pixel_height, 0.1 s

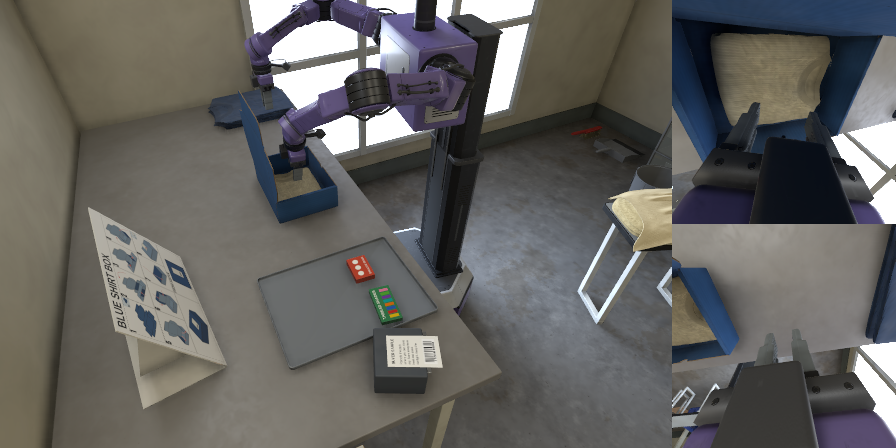R -286 698 1470, 0 100 0, -39 0 92, 24. L -171 781 1165, -12 94 33, -26 -35 90, 66. Base. Camera 894, -3 66 75, 100 5 0

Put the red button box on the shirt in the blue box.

R267103197500500500500 L303174133490541504500 B500500500
